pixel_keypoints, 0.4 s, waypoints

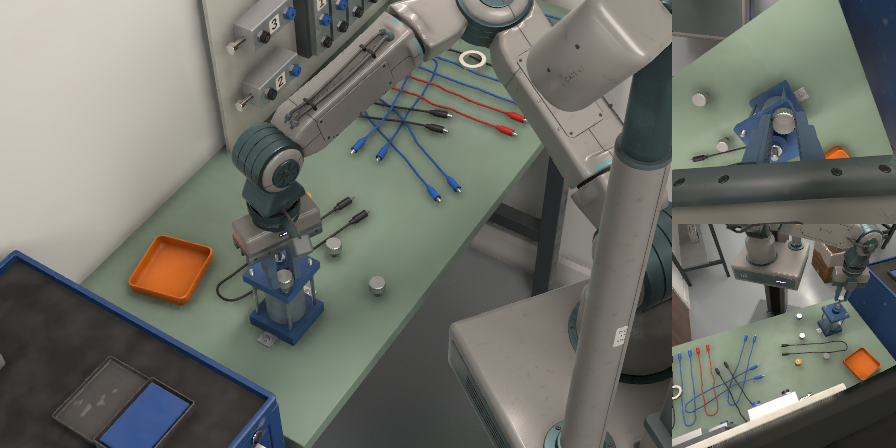R -73 69 1549, 5 68 74, -86 41 -31, 24. Base. Camera 1336, -5 -67 -74

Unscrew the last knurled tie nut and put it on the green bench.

R439484498448563498446580499 B500500500
